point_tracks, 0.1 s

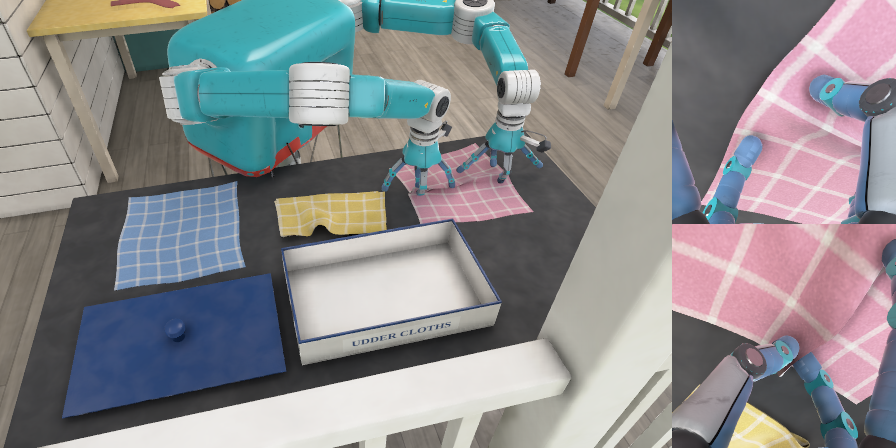R 187 -86 1101, 3 73 68, 4 68 -73, 0, tips 0 4 122, 75 0 121, 0 17 122, -75 0 122. L 382 -127 1148, 3 73 68, 3 68 -73, 48, tips 0 30 123, 96 0 109, 0 -31 123, -90 0 114. Base. Camera 719, -3 -73 -69
0: (422.3, 140.1, 1.019)
1: (416.8, 182.2, 1.108)
2: (418.2, 187.7, 1.094)
3: (0.000, 0.004, 0.122)
4: (0.075, 0.000, 0.121)
5: (0.000, 0.017, 0.122)
6: (-0.075, 0.000, 0.122)
10: (507.3, 125.5, 1.066)
11: (500.4, 178.3, 1.123)
12: (492.6, 161.0, 1.173)
13: (0.000, 0.030, 0.123)
14: (0.096, 0.000, 0.109)
15: (0.000, -0.031, 0.123)
16: (-0.090, 0.000, 0.114)
base: (0.000, 0.000, 0.000)

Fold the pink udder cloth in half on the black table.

0: (422.3, 140.2, 1.019)
1: (416.8, 182.3, 1.108)
2: (418.2, 187.7, 1.094)
3: (0.000, 0.014, 0.114)
4: (0.075, 0.000, 0.122)
5: (0.000, -0.001, 0.113)
10: (506.9, 127.0, 1.068)
11: (500.0, 179.6, 1.125)
12: (492.3, 162.3, 1.175)
16: (-0.094, 0.000, 0.110)
